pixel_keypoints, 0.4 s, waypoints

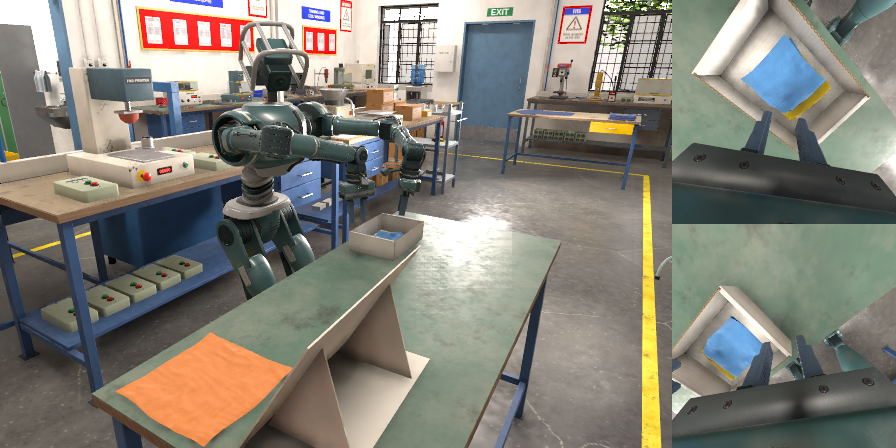R 71 -20 1511, 4 95 31, -88 18 -43, 34. L 229 -49 1606, -13 92 38, 6 -37 93, 34. Base. Camera 621, 1 -94 -33

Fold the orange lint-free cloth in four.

R524440478532494471516495487 L566427506557473501566481504 B500500500
